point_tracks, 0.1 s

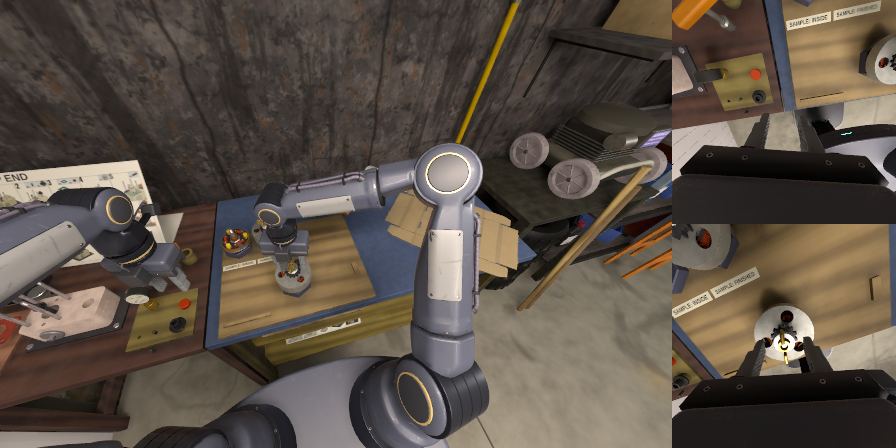R -123 110 635, 0 67 74, 100 2 -2, 54. L -354 132 503, 0 67 74, 100 -1 1, 40. Base. Camera 666, 0 -67 -74
0: (282.8, 235.4, 0.546)
1: (276.4, 262.8, 0.636)
2: (303.5, 263.6, 0.634)
10: (136.7, 251.7, 0.415)
11: (185.6, 283.8, 0.504)
12: (157.5, 284.1, 0.503)
base: (0.000, 0.000, 0.000)

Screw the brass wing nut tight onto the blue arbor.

0: (282.8, 235.3, 0.546)
1: (276.7, 268.1, 0.624)
2: (302.9, 258.4, 0.645)
10: (136.8, 251.7, 0.415)
11: (185.6, 283.9, 0.504)
12: (157.5, 284.1, 0.503)
